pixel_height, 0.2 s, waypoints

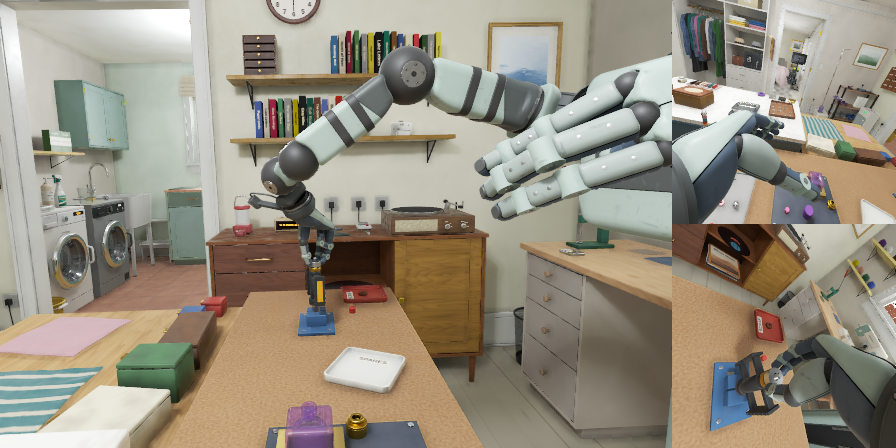R -47 195 837, -1 100 1, 68 0 74, 18, tips 11 21 104, 21 51 106, 6 52 105, -8 36 48. L 132 8 255, -42 48 77, 89 4 46, 81, tips 13 10 103, 18 -89 104, 3 -89 105, -11 -90 102. Base. Camera 338, 0 14 99, 100 2 0

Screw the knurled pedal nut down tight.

R314259142498553500485t503511497i499494498m500495498r500500500 L551171330 B500500500
